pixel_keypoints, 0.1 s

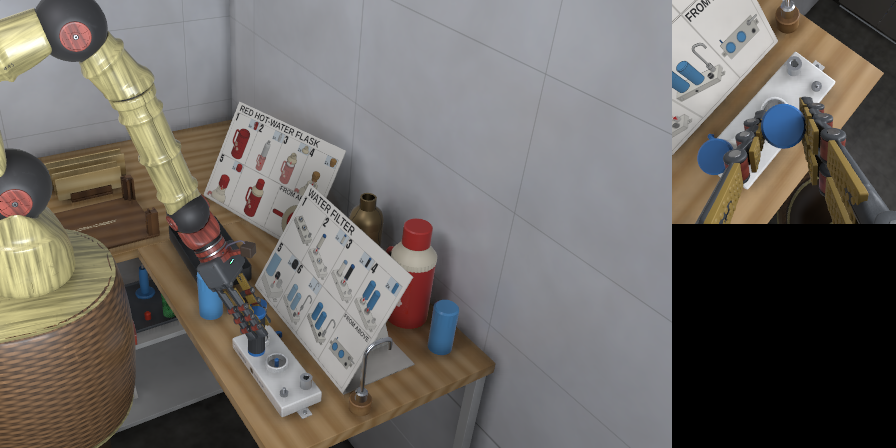R -161 205 1507, 46 82 34, -28 50 -82, 33. Camera 1156, 5 -84 -55

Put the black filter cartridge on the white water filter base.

R406581505438640502430660507
